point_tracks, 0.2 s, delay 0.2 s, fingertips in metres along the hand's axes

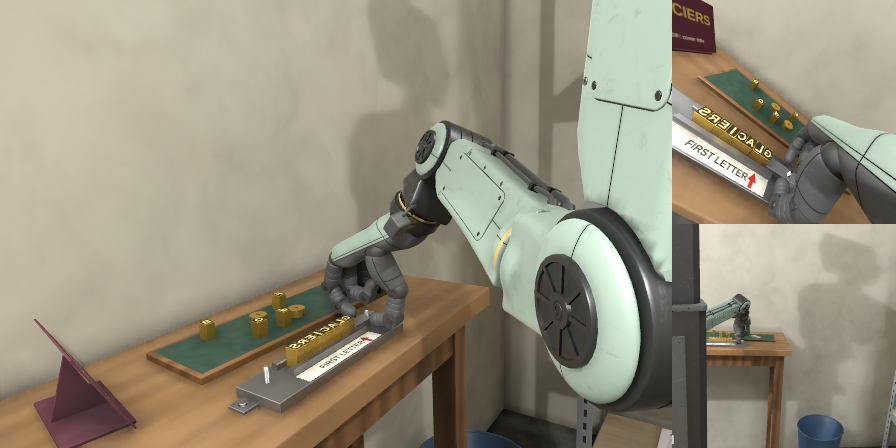R 40 135 716, 5 96 26, -74 -14 65, 12, tips 22 34 129, 23 79 130, 8 52 89, -13 48 79. Base. Camera 285, -6 -98 -19
0: (361.0, 237.7, 0.685)
1: (373.5, 324.7, 0.705)
2: (355.1, 318.6, 0.726)
3 thumb: (0.022, 0.034, 0.129)
4 index: (0.023, 0.079, 0.130)
5 middle: (0.008, 0.052, 0.089)
6 ring: (-0.013, 0.048, 0.079)
base: (0.000, 0.000, 0.000)

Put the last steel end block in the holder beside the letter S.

0: (360.3, 225.5, 0.685)
1: (372.7, 312.8, 0.705)
2: (354.7, 307.0, 0.727)
3 thumb: (0.022, 0.034, 0.128)
4 index: (0.023, 0.078, 0.130)
